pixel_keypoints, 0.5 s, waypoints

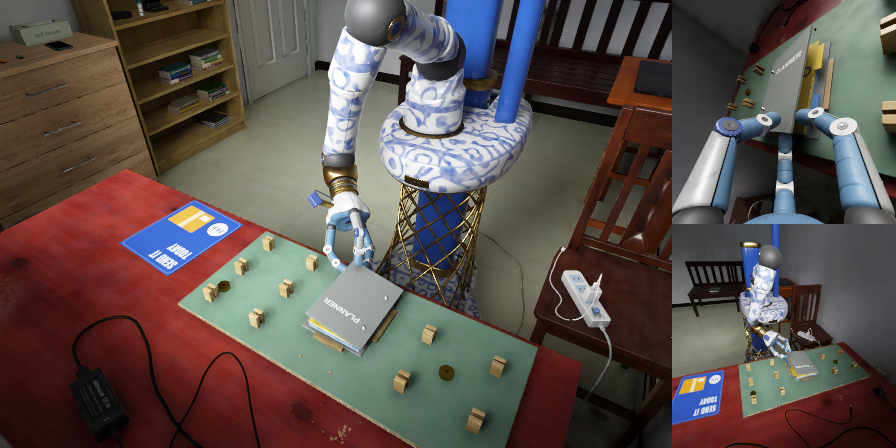R 39 75 824, 14 87 -47, -23 49 84, 23, tips 0 -13 145, 18 14 147, -19 13 147. Base. Camera 1377, -2 -79 -61

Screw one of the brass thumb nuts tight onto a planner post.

R508452506520525509512541521t500489501i503499500m498500500
